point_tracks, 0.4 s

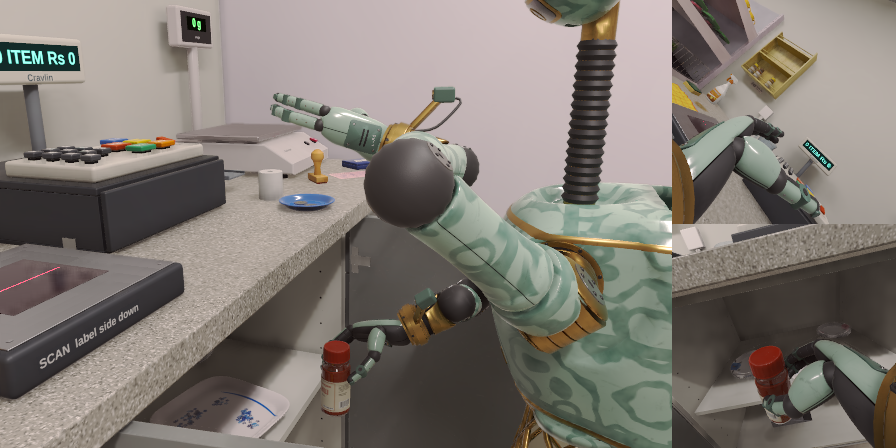R 8 217 808, -56 70 -45, -74 -17 65, 35, tips 13 17 104, 18 65 105, 3 64 105. L -30 -149 711, -54 -40 74, 80 3 60, 81, tips 13 10 103, 18 -89 104, 3 -89 105. Camera 644, 0 -96 -27
0: (382.9, 308.0, 0.861)
1: (354.4, 377.3, 0.790)
2: (326.6, 364.2, 0.826)
3: (0.013, 0.017, 0.104)
4: (0.018, 0.065, 0.105)
5: (0.003, 0.064, 0.105)
10: (365.4, 133.4, 0.622)
11: (342.5, 113.2, 0.742)
12: (278.0, 101.4, 0.681)
13: (0.013, 0.010, 0.103)
14: (0.018, -0.089, 0.104)
15: (0.003, -0.089, 0.105)

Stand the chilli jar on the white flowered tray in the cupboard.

0: (382.4, 330.4, 0.870)
1: (350.3, 398.9, 0.804)
2: (330.3, 388.7, 0.830)
3: (0.016, 0.036, 0.099)
4: (0.017, 0.051, 0.102)
5: (0.004, 0.058, 0.103)
10: (365.6, 167.2, 0.632)
11: (342.9, 141.9, 0.751)
12: (279.4, 132.7, 0.691)
